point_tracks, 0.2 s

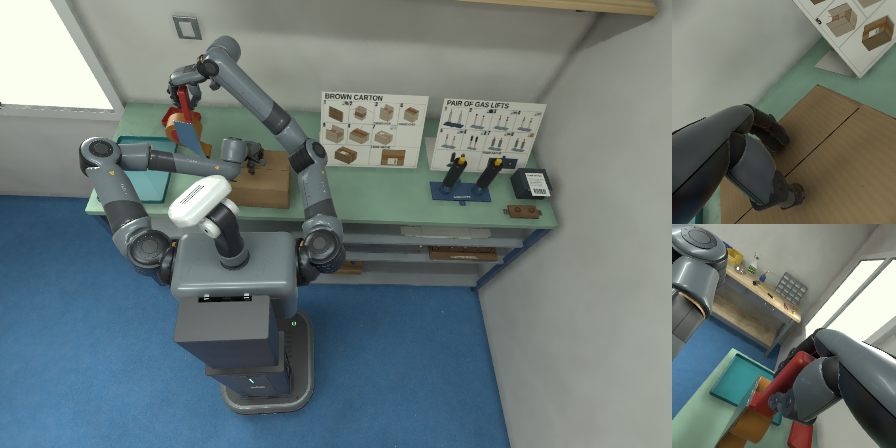R -453 -361 1096, -29 53 80, -96 -20 -22, 16, tips 17 29 123, 25 60 126, 6 62 125, -13 52 119. L -300 -220 1353, -9 49 87, -17 85 -50, 55, tips 17 -12 123, 27 -83 124, 6 -85 124, -16 -86 121. Base. Camera 2044, 8 -50 -86
0: (182.3, 68.2, 1.001)
1: (190.3, 104.4, 1.100)
2: (177.8, 101.2, 1.093)
3: (0.017, 0.029, 0.123)
4: (0.025, 0.060, 0.126)
5: (0.006, 0.062, 0.125)
6: (-0.013, 0.052, 0.119)
10: (250.4, 141.4, 1.249)
11: (251.3, 171.5, 1.334)
12: (257.0, 155.9, 1.372)
13: (0.017, -0.012, 0.123)
14: (0.027, -0.083, 0.124)
15: (0.006, -0.085, 0.124)
16: (-0.016, -0.086, 0.121)
base: (0.000, 0.000, 0.000)

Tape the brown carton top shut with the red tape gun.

0: (178.8, 81.4, 1.039)
1: (185.9, 114.7, 1.137)
2: (178.8, 113.1, 1.134)
3: (0.022, 0.062, 0.110)
4: (0.023, 0.035, 0.115)
5: (0.006, 0.051, 0.120)
10: (250.6, 143.4, 1.258)
11: (251.0, 173.9, 1.341)
12: (257.1, 157.5, 1.381)
13: (0.017, -0.009, 0.124)
14: (0.027, -0.085, 0.125)
15: (0.006, -0.086, 0.125)
